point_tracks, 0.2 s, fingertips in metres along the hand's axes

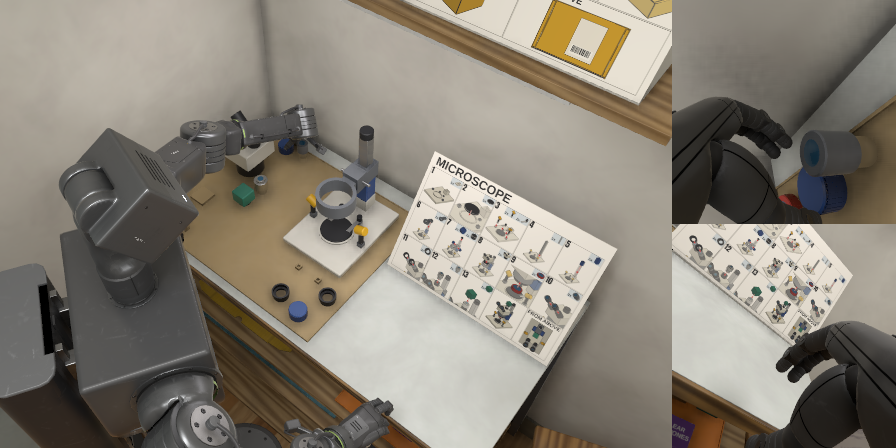R 68 376 1236, 32 35 88, 69 -72 4, 55, tips 13 6 104, 20 73 105, 5 73 106, -8 34 55, -18 32 50. L -117 -230 1750, -47 41 78, -35 73 -59, 54, tips 13 -6 105, 20 -73 106, 5 -73 105, -8 -34 55, -18 -33 49. Base. Camera 1278, 0 -62 -78
0: (352.0, 415.5, 1.131)
1: (357.2, 435.9, 1.235)
2: (384.5, 407.2, 1.238)
3 thumb: (0.013, 0.006, 0.104)
4 index: (0.020, 0.073, 0.105)
5 middle: (0.005, 0.073, 0.106)
6 ring: (-0.008, 0.034, 0.055)
7 little: (-0.018, 0.032, 0.050)
10: (311.3, 112.9, 1.656)
11: (286.1, 146.1, 1.728)
12: (296.8, 128.1, 1.771)
13 thumb: (0.013, -0.006, 0.105)
14 index: (0.020, -0.073, 0.106)
15 middle: (0.005, -0.073, 0.105)
16 ring: (-0.008, -0.034, 0.055)
17 little: (-0.018, -0.033, 0.049)
base: (0.000, 0.000, 0.000)

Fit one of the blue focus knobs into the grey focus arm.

0: (352.0, 415.5, 1.131)
1: (357.2, 435.9, 1.235)
2: (384.5, 407.1, 1.238)
3 thumb: (0.013, 0.005, 0.104)
7 little: (-0.018, 0.033, 0.050)
10: (308.3, 116.4, 1.668)
11: (283.4, 149.2, 1.740)
12: (293.9, 131.0, 1.784)
17 little: (-0.017, -0.034, 0.049)
